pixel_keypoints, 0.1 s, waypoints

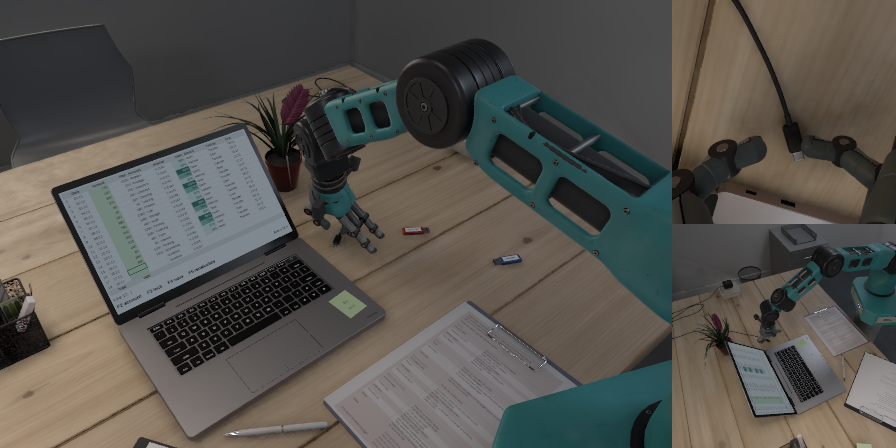R -1 12 1034, 8 66 74, 88 30 -36, 21, tips 0 -19 109, 19 83 112, 0 17 109, -19 85 109. Camera 676, 1 -78 -63

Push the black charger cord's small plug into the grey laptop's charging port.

R498441500489505499512513502t500499499i500502498m500501500r500501500
